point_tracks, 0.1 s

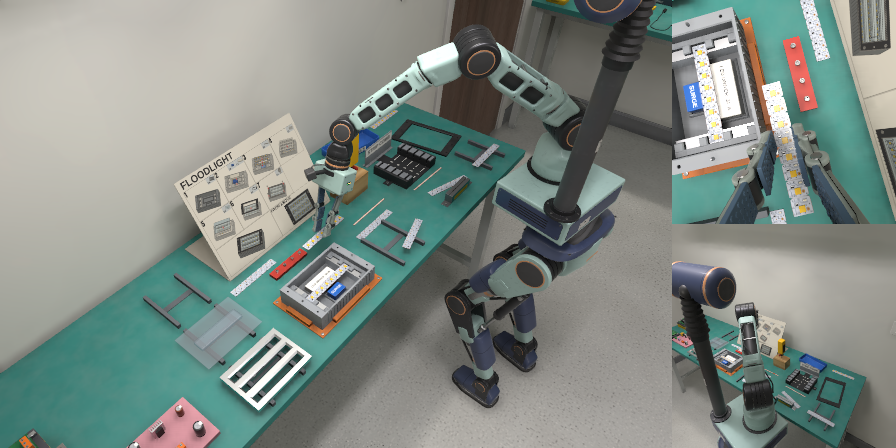R -36 7 1457, -21 86 46, -78 -43 45, 21. Base. Camera 1112, -1 -72 -69
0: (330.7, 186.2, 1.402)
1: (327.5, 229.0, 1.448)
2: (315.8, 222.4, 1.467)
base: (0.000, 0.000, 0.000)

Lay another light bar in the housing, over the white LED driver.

0: (327.5, 195.2, 1.361)
1: (323.9, 238.7, 1.408)
2: (312.6, 232.1, 1.425)
